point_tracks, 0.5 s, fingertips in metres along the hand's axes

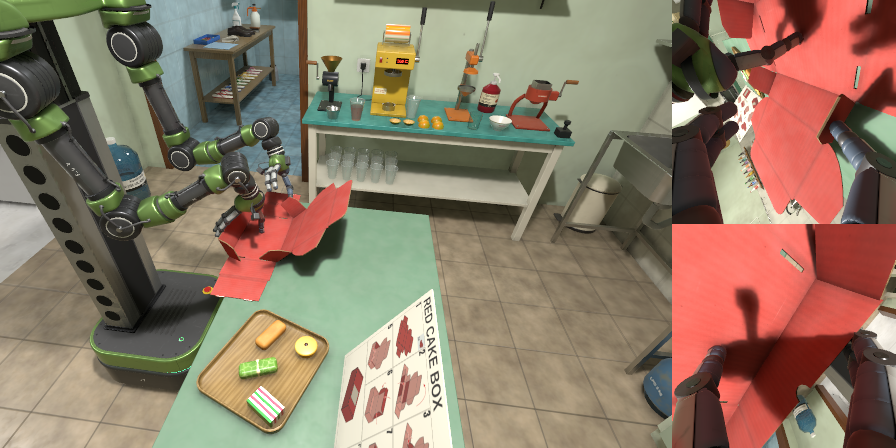R -307 19 1121, -39 76 52, -80 1 -61, 126, tips 0 -75 145, 12 74 147, -12 74 147. L -182 -102 1171, 14 91 -39, 39 31 87, 102, tips 0 61 145, 12 -58 146, -12 -59 147. Base. Camera 1534, 4 -79 -61
0: (249.2, 199.2, 1.058)
1: (260.6, 228.6, 1.165)
2: (216.8, 229.5, 1.076)
3 thumb: (0.000, -0.075, 0.145)
4 index: (0.012, 0.074, 0.147)
5 middle: (-0.012, 0.074, 0.147)
10: (278.1, 162.4, 1.218)
11: (290.0, 199.3, 1.224)
12: (271.0, 185.2, 1.118)
13 thumb: (0.000, 0.061, 0.145)
14 index: (0.012, -0.058, 0.146)
15 middle: (-0.012, -0.059, 0.147)
base: (0.000, 0.000, 0.000)

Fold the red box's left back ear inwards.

0: (251.1, 203.2, 1.068)
1: (259.9, 233.1, 1.172)
2: (216.8, 231.7, 1.080)
3 thumb: (0.000, -0.078, 0.144)
4 index: (0.012, 0.072, 0.147)
10: (277.6, 166.8, 1.202)
11: (289.4, 203.7, 1.199)
12: (270.5, 188.4, 1.099)
13 thumb: (0.000, 0.057, 0.146)
15 middle: (-0.012, -0.058, 0.147)
